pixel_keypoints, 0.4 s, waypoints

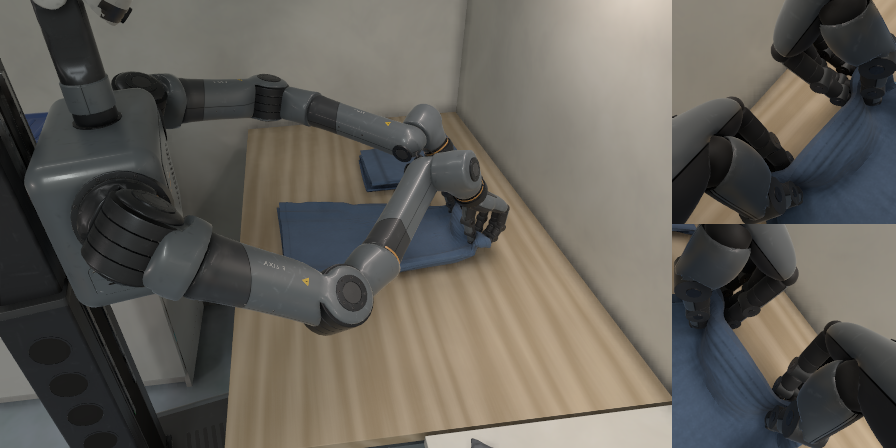R 304 22 1084, 1 82 58, 87 -30 40, 4, tips 16 30 124, 24 50 125, 6 51 126, -13 48 122. L 286 -37 1167, 1 81 59, -99 -8 13, 3, tips 16 -31 124, 24 -51 125, 6 -50 126, -13 -48 121. Base. Camera 705, -4 -81 -58

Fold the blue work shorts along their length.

R633415464623492469630488466t504532488i498482492m500489494r501499500 L613379469605450471613450471t504469488i499517492m500511494r500500500 B500500500
